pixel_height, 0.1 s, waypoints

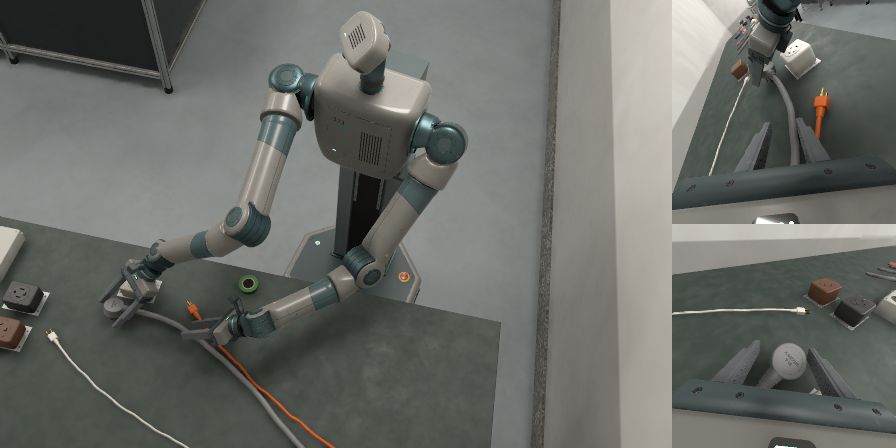R -608 1830 853, -67 59 -46, -57 0 82, 88. L -358 1828 797, -84 53 13, 41 44 80, 46. Base. Camera 1877, 3 84 54, 100 -4 0

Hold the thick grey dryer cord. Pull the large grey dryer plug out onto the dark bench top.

R110310048500500500500 L190329049500501500500 B500499500
